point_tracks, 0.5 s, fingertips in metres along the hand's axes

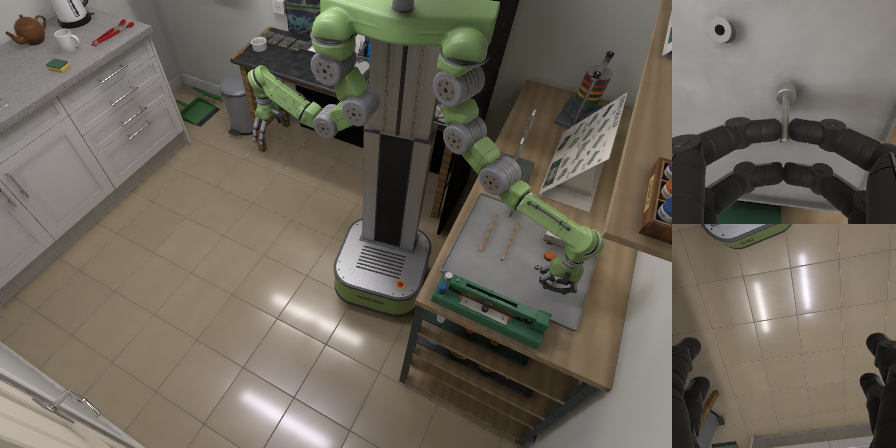R -271 -384 1835, 4 62 79, -61 64 -47, 126, tips 18 -74 147, 18 74 147, -18 74 147, -18 -74 147. L 717 206 1454, 3 62 78, 92 28 -26, 2, tips 19 9 130, 18 -9 131, -18 -7 130, -18 6 130. Base. Camera 1341, -4 -62 -79
0: (265.1, 106.8, 1.741)
1: (281.4, 121.3, 1.870)
2: (257.6, 140.2, 1.801)
3 thumb: (0.018, -0.074, 0.147)
4 index: (0.018, 0.074, 0.147)
5 middle: (-0.018, 0.074, 0.147)
6 ring: (-0.018, -0.074, 0.147)
10: (566.6, 265.6, 1.360)
11: (556.3, 286.5, 1.451)
12: (549.2, 284.3, 1.457)
13 thumb: (0.019, 0.009, 0.130)
14 index: (0.018, -0.009, 0.131)
15 middle: (-0.018, -0.007, 0.130)
16 ring: (-0.018, 0.006, 0.130)
base: (0.000, 0.000, 0.000)

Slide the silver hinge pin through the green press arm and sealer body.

10: (563.8, 275.9, 1.356)
11: (553.3, 296.1, 1.448)
12: (546.9, 294.1, 1.453)
13 thumb: (0.019, 0.007, 0.130)
14 index: (0.018, -0.005, 0.128)
15 middle: (-0.018, -0.004, 0.129)
16 ring: (-0.018, 0.004, 0.129)
